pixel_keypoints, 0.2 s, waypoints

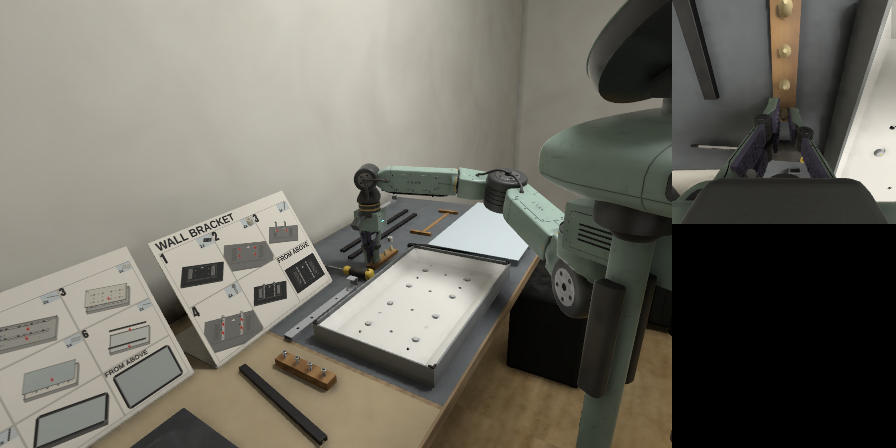R 113 97 1203, 10 94 34, 79 14 -59, 10. Base. Camera 548, -9 -94 -34

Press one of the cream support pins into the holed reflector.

R532479492533534490538536495
